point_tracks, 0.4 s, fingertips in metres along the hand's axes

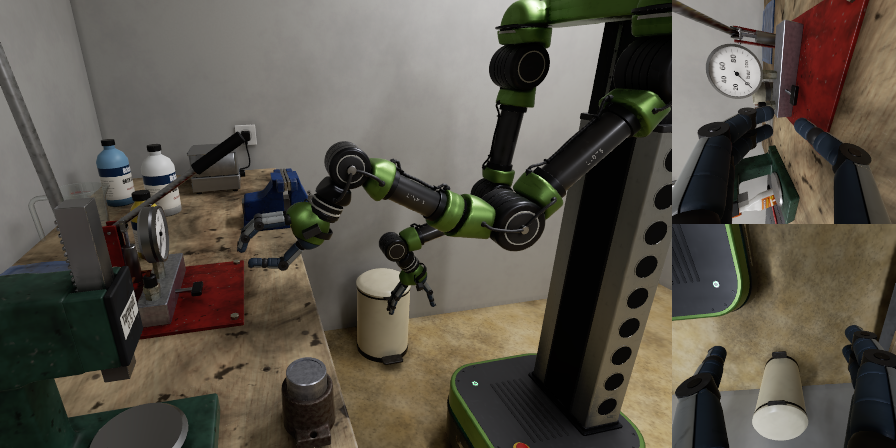R 250 270 1373, 3 93 37, -98 10 -18, 126, tips 0 -75 146, 12 74 147, -12 74 147. L -154 52 753, -90 44 -2, 39 82 41, 22, tips 0 20 146, 12 -19 147, -12 -19 147. Camera 1319, -3 -93 -37
0: (412.3, 272.5, 1.328)
1: (431.5, 301.6, 1.386)
2: (389.7, 307.6, 1.360)
3 thumb: (0.000, -0.075, 0.146)
4 index: (0.012, 0.074, 0.147)
5 middle: (-0.012, 0.074, 0.147)
10: (309.6, 222.6, 0.755)
11: (255.4, 260.6, 0.762)
12: (244.3, 242.0, 0.744)
13 thumb: (0.000, 0.020, 0.146)
14 index: (0.012, -0.019, 0.147)
15 middle: (-0.012, -0.019, 0.147)

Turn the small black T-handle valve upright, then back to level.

0: (411.8, 280.7, 1.339)
1: (430.8, 309.3, 1.397)
2: (389.3, 315.4, 1.371)
10: (309.5, 222.5, 0.755)
11: (255.2, 260.4, 0.762)
12: (244.2, 242.0, 0.744)
13 thumb: (0.000, 0.019, 0.145)
